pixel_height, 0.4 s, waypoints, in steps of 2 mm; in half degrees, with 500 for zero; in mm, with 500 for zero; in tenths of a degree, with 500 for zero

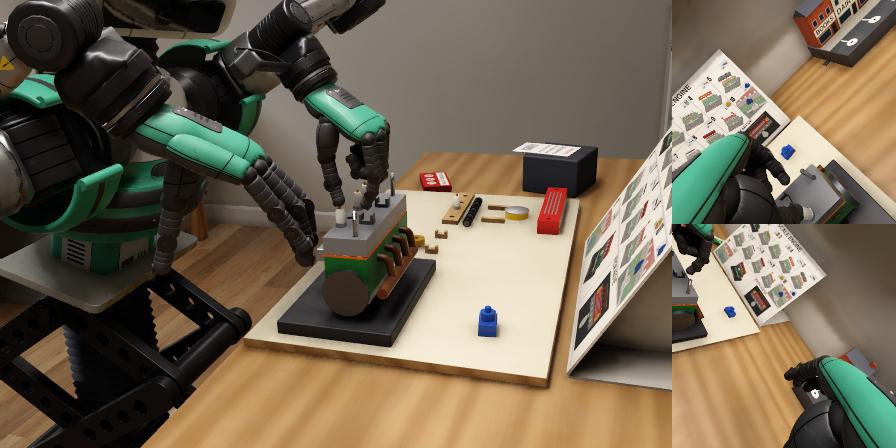R -101 229 584, 1 100 0, 99 -1 16, 96, tips 15 -12 123, 21 106 124, 4 106 125, -13 107 122, -28 104 102. L 6 276 870, -2 100 1, -86 -2 51, 12, tips 16 -27 126, 15 -65 125, 6 -43 74, -10 -40 66, -22 -39 60. Base. Camera 1256, -2 34 94, 100 6 0

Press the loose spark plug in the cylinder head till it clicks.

R233252514500500500500t500500500 L354175503500500498507t501506501i500500500m500500500r500500500l500500500 B500500500
